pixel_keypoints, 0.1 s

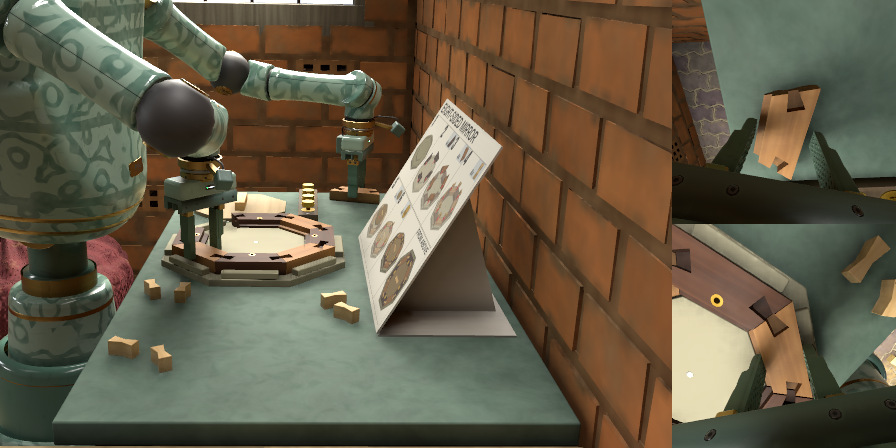R -217 38 1299, -2 95 30, -69 20 -70, 42. L 45 -78 1736, -2 95 30, -25 28 -93, 60. Base. Camera 1284, 2 -96 -29

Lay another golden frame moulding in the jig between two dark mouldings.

R365427500385526503349541497 L521364500517449510521443489 B500500500
